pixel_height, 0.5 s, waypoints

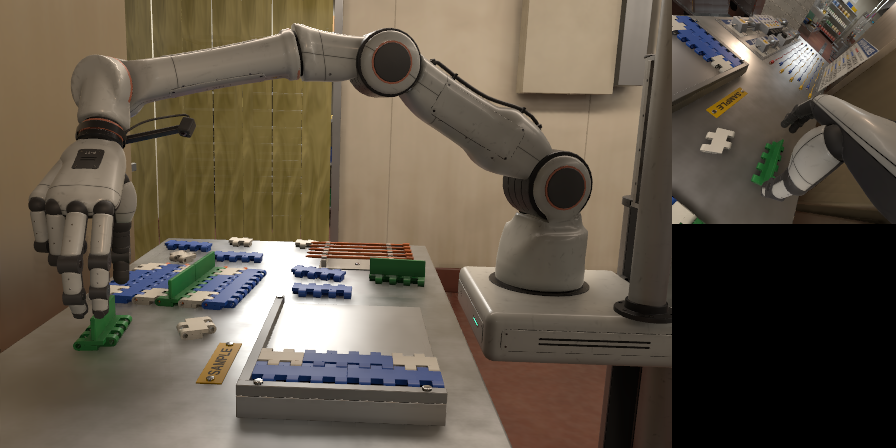R -298 242 789, 1 100 1, 6 1 -100, 114, tips 21 -1 177, 34 134 178, 9 134 178, -14 58 93, -30 56 85. Base. Camera 315, 0 19 98, 100 -2 0

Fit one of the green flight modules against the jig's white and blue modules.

R097289066500494500499t500501500i500500500m500500500r500500500l500500499 B500500500
